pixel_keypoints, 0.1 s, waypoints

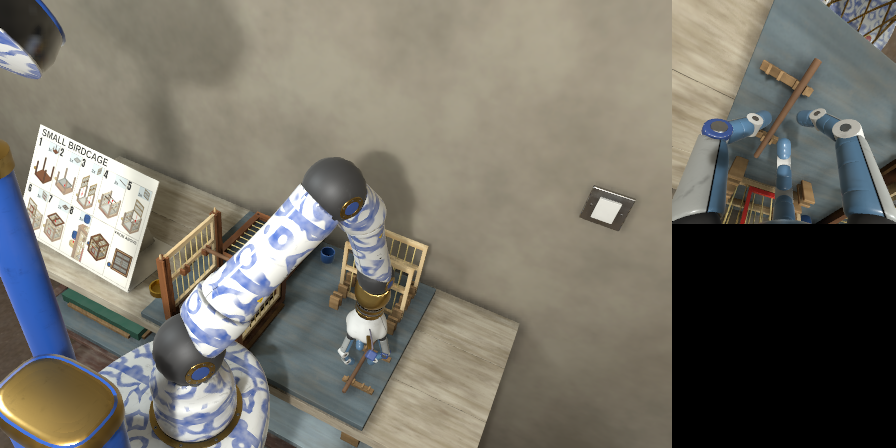R 56 294 1276, -9 77 64, -88 -35 30, 34, tips 0 -25 147, 22 13 147, -22 12 147. Base. Camera 1107, 9 -76 -64

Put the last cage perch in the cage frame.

R529649511532707511513693510i500500500m500500500 B500501500
